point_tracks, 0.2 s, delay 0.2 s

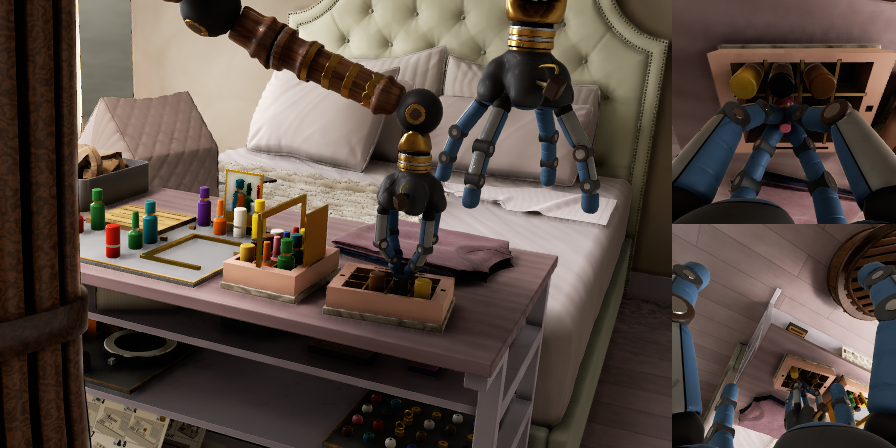R 240 -53 1121, -7 96 26, -77 -22 60, 195, tips 0 -110 179, 109 0 179, 0 109 179, -109 0 179. L 127 76 1516, -7 96 26, -87 7 -49, 8, tips 0 16 178, 14 0 178, 0 -12 179, -13 0 178. Base. Camera 553, 6 -96 -26
0: (523.0, 95.0, 1.090)
1: (587.4, 199.5, 1.057)
2: (444.5, 169.6, 1.186)
3: (0.000, -0.110, 0.179)
4: (0.109, 0.000, 0.179)
5: (0.000, 0.109, 0.179)
6: (-0.109, 0.000, 0.179)
10: (410.0, 200.8, 1.485)
11: (397.7, 264.9, 1.510)
12: (410.4, 263.4, 1.523)
13: (0.000, 0.016, 0.178)
14: (0.014, 0.000, 0.178)
15: (0.000, -0.012, 0.179)
16: (-0.013, 0.000, 0.178)
base: (0.000, 0.000, 0.000)

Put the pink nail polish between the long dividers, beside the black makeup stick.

0: (522.9, 95.0, 1.090)
1: (587.3, 199.5, 1.057)
2: (444.4, 169.6, 1.186)
10: (409.8, 202.3, 1.485)
11: (399.4, 266.1, 1.511)
12: (408.5, 265.0, 1.521)
13: (0.000, 0.011, 0.176)
14: (0.008, 0.000, 0.175)
15: (0.000, -0.006, 0.176)
16: (-0.007, 0.000, 0.176)
